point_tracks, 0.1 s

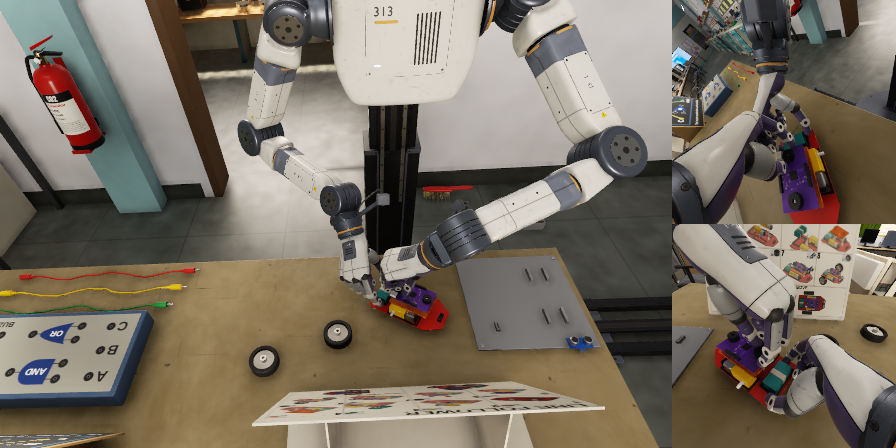R 103 146 912, 56 70 44, -28 67 -69, 34, tips 20 14 124, 16 82 125, 6 44 73, -10 40 65, -22 40 58. L 137 129 865, 8 71 70, 93 20 -30, 3, tips 1 -34 124, 29 -59 126, 6 -45 74, -10 -41 66, -22 -39 60. Base. Camera 771, -7 -71 -70
0: (351.6, 252.7, 0.859)
1: (383.5, 279.2, 0.931)
2: (378.6, 298.0, 0.894)
3: (0.020, 0.014, 0.124)
4: (0.016, 0.082, 0.125)
5: (0.006, 0.044, 0.073)
6: (-0.010, 0.040, 0.065)
7: (-0.022, 0.040, 0.058)
10: (401.9, 245.6, 0.781)
11: (405.0, 285.2, 0.862)
12: (394.5, 282.6, 0.868)
13: (0.001, -0.034, 0.124)
14: (0.029, -0.059, 0.126)
15: (0.006, -0.045, 0.074)
16: (-0.010, -0.041, 0.066)
17: (-0.022, -0.039, 0.060)
base: (0.000, 0.000, 0.000)

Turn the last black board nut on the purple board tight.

0: (351.8, 255.3, 0.866)
1: (382.8, 281.4, 0.938)
2: (378.2, 299.6, 0.903)
3: (0.015, 0.015, 0.124)
4: (0.015, 0.079, 0.125)
5: (0.006, 0.044, 0.072)
7: (-0.021, 0.040, 0.058)
10: (401.9, 246.2, 0.781)
11: (407.2, 286.2, 0.860)
12: (392.5, 282.6, 0.870)
13: (0.013, -0.028, 0.124)
14: (0.017, -0.066, 0.126)
17: (-0.021, -0.039, 0.059)
